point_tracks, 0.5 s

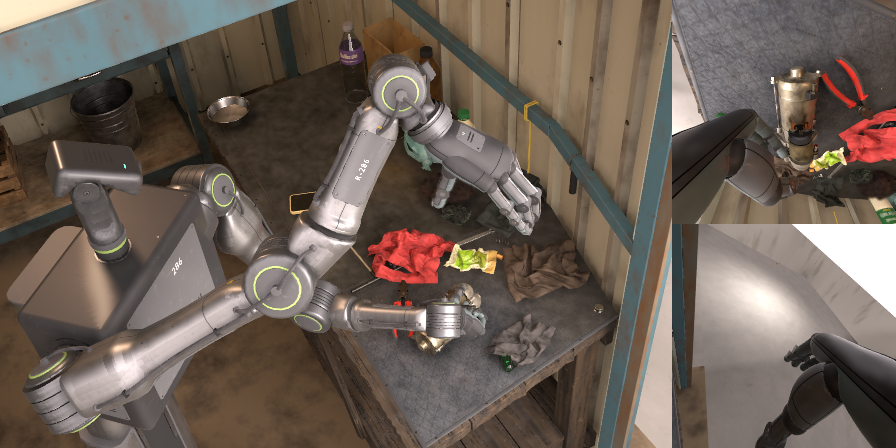R 220 -27 1254, 12 71 69, 94 15 -32, 114, tips 18 -13 147, 25 124 148, 5 125 149, -15 125 145, -33 123 122. L 311 181 2049, 31 -56 77, -24 -83 -51, 18, tips 18 -31 148, 18 -81 149, 7 -52 88, -12 -48 78, -26 -47 71. Camera 1727, -13 -71 -70
0: (482.3, 142.5, 1.171)
1: (438.5, 198.5, 1.276)
2: (527.8, 211.3, 1.233)
3: (0.018, -0.013, 0.147)
4: (0.025, 0.124, 0.148)
5: (0.005, 0.125, 0.149)
6: (-0.015, 0.125, 0.145)
7: (-0.033, 0.123, 0.122)
10: (452.5, 329.6, 1.957)
11: (461.2, 291.2, 2.039)
12: (463.7, 303.3, 2.058)
13: (0.018, -0.031, 0.148)
14: (0.018, -0.081, 0.149)
15: (0.007, -0.052, 0.088)
16: (-0.012, -0.048, 0.078)
17: (-0.026, -0.047, 0.071)

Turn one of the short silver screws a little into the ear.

0: (482.5, 143.0, 1.171)
1: (438.8, 199.0, 1.275)
2: (528.1, 211.7, 1.233)
10: (454.1, 334.0, 1.964)
11: (462.6, 295.4, 2.047)
12: (465.1, 307.5, 2.066)
14: (0.018, -0.082, 0.150)
17: (-0.025, -0.047, 0.071)
